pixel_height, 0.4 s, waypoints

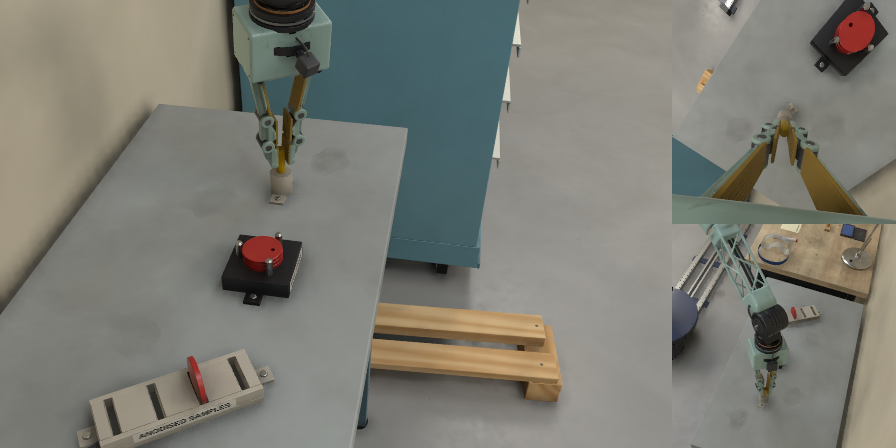R -81 615 971, -5 99 13, -91 1 -41, 15. Camera 700, 1 62 78, 100 -1 0

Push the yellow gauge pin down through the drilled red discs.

R278121138499500500494
